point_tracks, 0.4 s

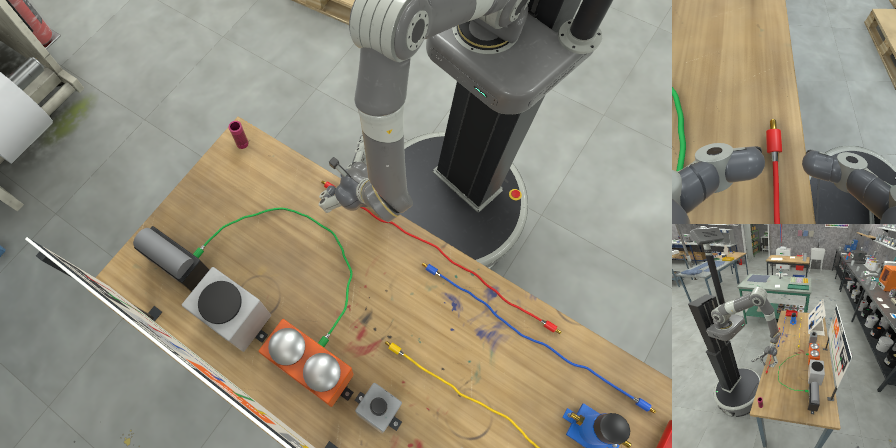R 3 -107 1381, -39 -18 90, 67 -73 14, 29, tips 0 -28 158, 30 124 157, 0 25 160, -30 125 157. Base. Camera 1297, -7 -38 -92
0: (356.1, 186.8, 1.273)
1: (329.8, 188.1, 1.378)
2: (342.6, 174.1, 1.385)
3: (0.000, -0.028, 0.158)
4: (0.030, 0.124, 0.157)
5: (0.000, 0.025, 0.160)
6: (-0.030, 0.125, 0.157)
base: (0.000, 0.000, 0.000)

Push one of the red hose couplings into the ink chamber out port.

0: (352.1, 189.2, 1.306)
1: (326.8, 190.0, 1.411)
2: (339.5, 176.5, 1.418)
6: (-0.030, 0.125, 0.156)
